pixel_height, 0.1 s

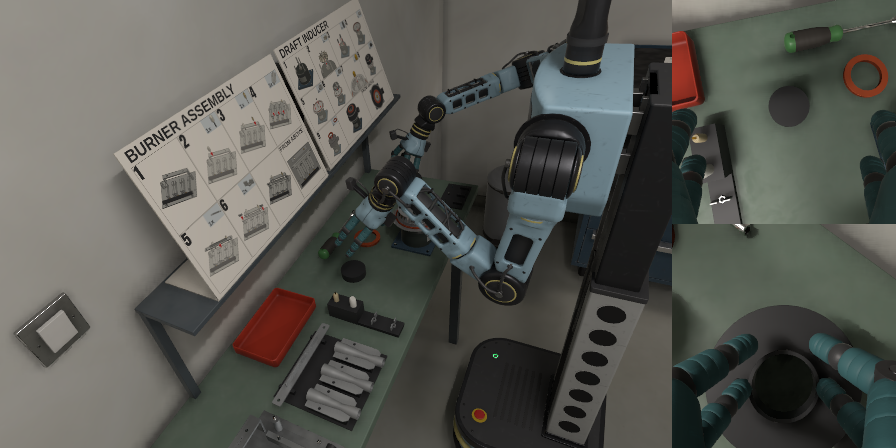R 100 789 1232, -49 87 -11, -22 0 98, 33, tips 19 -25 131, 19 25 131, -19 32 132, -19 -32 132. L -29 691 836, -38 87 33, 65 -1 76, 112, tips 19 66 131, 19 -66 131, -19 -66 131, -19 65 131. Base. Camera 876, -8 62 78, 99 13 0

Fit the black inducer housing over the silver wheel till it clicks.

R400164133500500500501t500500500i500500500m500481495r500518496 L361231185i500500500m500500500r500500500 B500500500
